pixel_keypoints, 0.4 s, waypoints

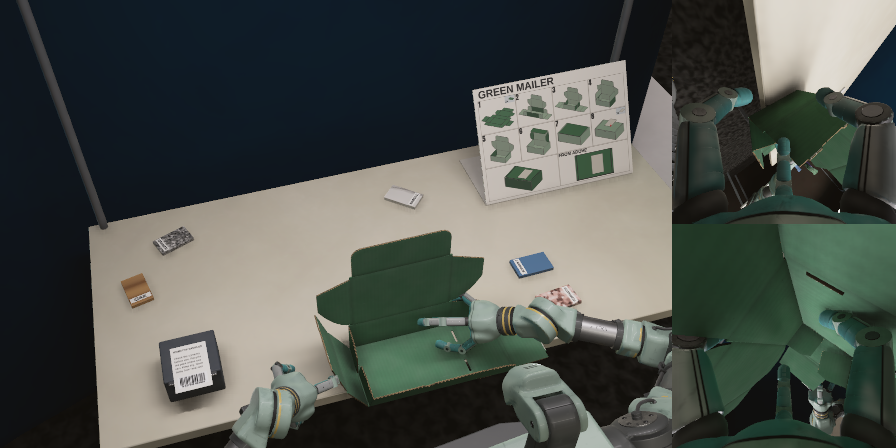R 218 215 1686, -84 9 53, -26 80 -54, 94, tips 0 -57 146, 45 26 147, -49 28 146. L -56 323 1532, 24 2 97, -72 -67 19, 81, tips 0 48 147, 41 -24 147, -43 -25 146. Base. Camera 1409, -4 -71 -70

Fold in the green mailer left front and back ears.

R648652506603609509590695504t500501500i546513486m500500500 L491753496481733498530749495t500500500i500500500m499503501 B499500500
